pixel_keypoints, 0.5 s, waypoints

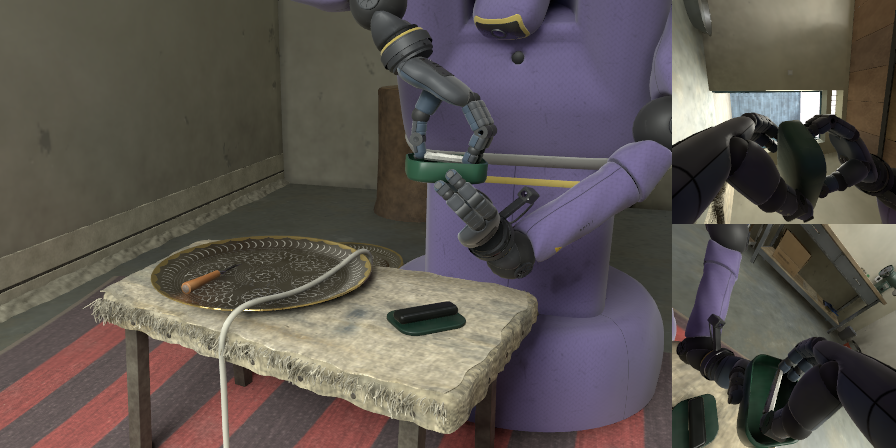R 137 -90 818, -4 97 25, 85 17 -50, 53, tips 17 7 105, 26 75 106, 7 75 106. L 138 -58 828, -71 -68 -18, 2 -28 96, 71, tips 16 2 106, 26 -85 107, 7 -85 107. Camera 688, -1 -96 -27

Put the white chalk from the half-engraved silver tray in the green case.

R614253503581396502632406504 L670525500604420492611439509t503448491i500543491m500525499
